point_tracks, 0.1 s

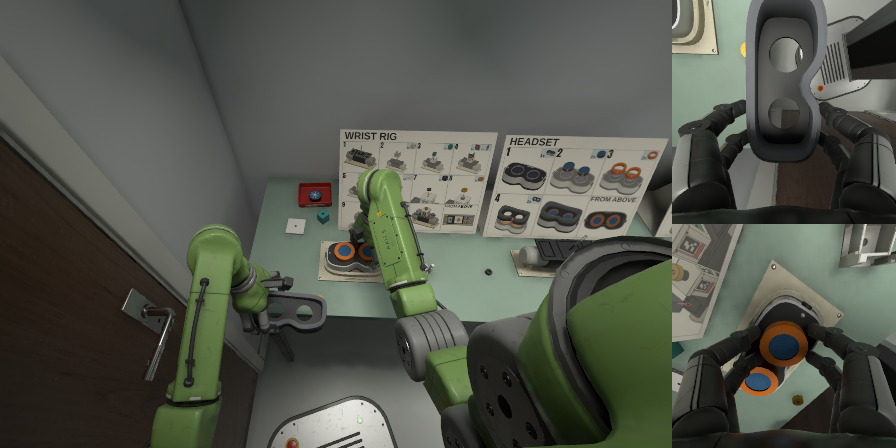R 90 74 839, 0 58 81, 53 69 -49, 52, tips 19 -34 147, 18 34 147, -18 34 147, -18 -35 147. L -148 190 689, 17 58 80, -4 81 -58, 75, tips 19 45 146, 18 -46 146, -18 -42 146, -18 41 146. Base. Head -17 54. Camera 790, 0 -58 -81
0: (372.2, 224.6, 0.742)
1: (360.3, 240.7, 0.857)
2: (375.8, 260.0, 0.822)
3: (0.019, -0.034, 0.147)
4: (0.018, 0.034, 0.147)
5: (-0.018, 0.034, 0.147)
6: (-0.018, -0.035, 0.147)
10: (247.7, 285.5, 0.593)
11: (265.5, 329.1, 0.662)
12: (272.5, 287.9, 0.717)
13: (0.019, 0.045, 0.146)
14: (0.018, -0.046, 0.146)
15: (-0.018, -0.042, 0.146)
16: (-0.018, 0.041, 0.146)
base: (0.000, 0.000, 0.000)
head: (-0.301, 0.948)

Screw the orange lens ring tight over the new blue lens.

0: (372.2, 224.6, 0.742)
1: (361.4, 242.0, 0.855)
2: (374.6, 258.5, 0.824)
3: (0.019, -0.032, 0.146)
4: (0.018, 0.031, 0.146)
5: (-0.018, 0.030, 0.146)
6: (-0.018, -0.032, 0.146)
10: (247.6, 285.3, 0.594)
11: (266.1, 325.5, 0.666)
12: (272.0, 290.8, 0.712)
13: (0.018, 0.012, 0.139)
14: (0.020, 0.005, 0.130)
15: (-0.016, 0.007, 0.127)
16: (-0.016, -0.010, 0.128)
